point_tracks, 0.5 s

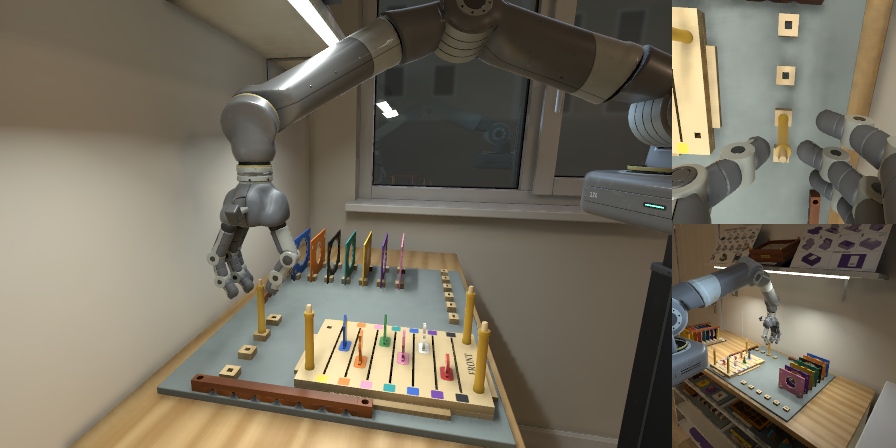R -136 101 654, -1 98 21, -98 -5 20, 24, tips 0 -25 176, 30 37 178, 0 22 178, -30 37 178. Base. Camera 361, 1 -98 -21
0: (255.7, 213.2, 0.629)
1: (269.9, 280.7, 0.650)
2: (246.9, 278.7, 0.659)
3: (0.000, -0.025, 0.176)
4: (0.030, 0.037, 0.178)
5: (0.000, 0.022, 0.178)
6: (-0.030, 0.037, 0.178)
base: (0.000, 0.000, 0.000)

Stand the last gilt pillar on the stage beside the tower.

0: (255.8, 217.0, 0.630)
1: (267.3, 284.1, 0.652)
2: (249.2, 282.4, 0.659)
3: (0.000, -0.017, 0.176)
5: (0.000, 0.015, 0.179)
